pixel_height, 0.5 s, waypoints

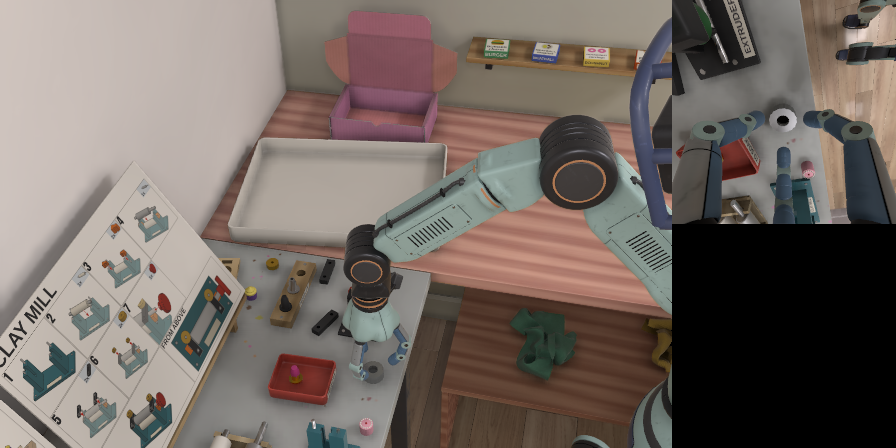R -12 1148 944, 0 100 0, 49 0 -87, 51, tips 0 -33 147, 29 17 146, -29 17 147. Base. Camera 1196, -4 66 75, 100 7 0

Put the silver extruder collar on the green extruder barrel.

R373369016500500500499t500500500i500500500m500500500 B500500500
